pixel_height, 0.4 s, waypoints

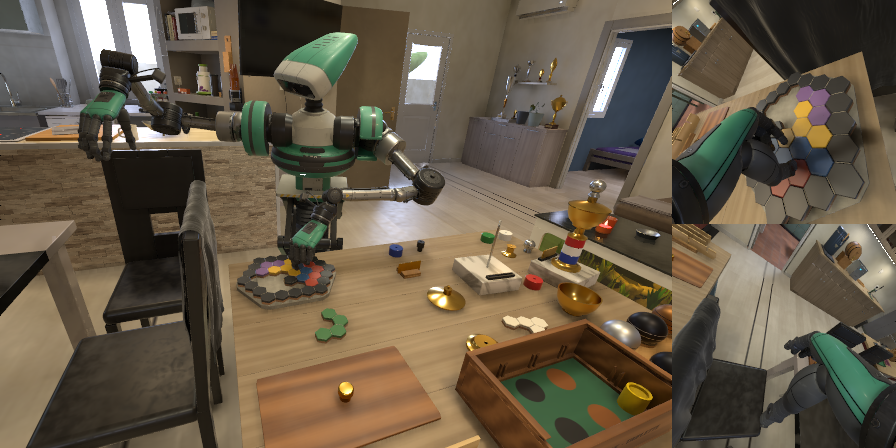R -521 180 775, 0 100 0, 1 0 -100, 96, tips 15 -12 123, 21 106 124, 4 106 125, -13 107 122, -28 104 102. L -78 507 815, -1 100 -2, 65 2 76, 15, tips 15 -26 124, 15 -68 125, 6 -44 72, -10 -41 64, -21 -39 59. Base. Camera 551, 2 41 91, 100 -5 0

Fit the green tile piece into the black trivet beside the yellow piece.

R118149370t500500500 L314260065500476500514t500509500i500491500m500500501r500501501l500500500 B500500500
